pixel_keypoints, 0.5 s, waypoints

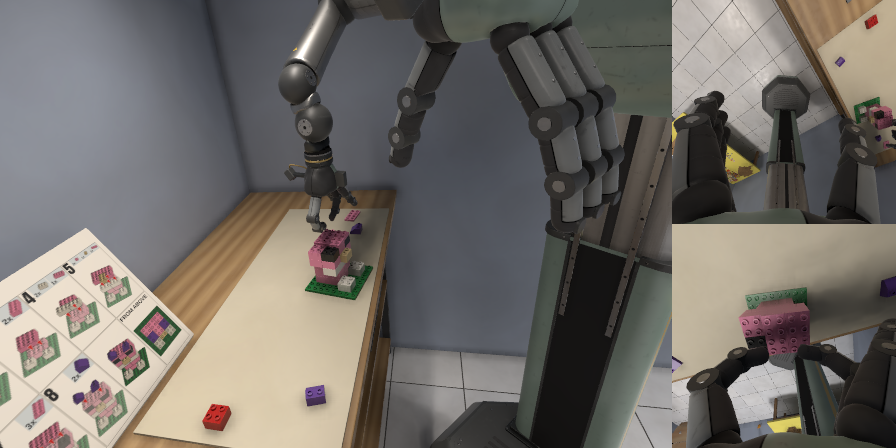R -18 0 873, 11 87 47, 44 -47 77, 29, tips 0 -25 129, 23 102 130, 0 22 131, -23 102 130. L 102 -42 275, 12 88 46, -60 -31 73, 126, tips 0 76 145, 23 -74 147, 0 -74 147, -23 -74 147. Base. Camera 555, -11 -88 -46

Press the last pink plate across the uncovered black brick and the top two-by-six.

R494392615493462621507455595t500502500i500501499m500500500r500501499 L651130502 B500500500
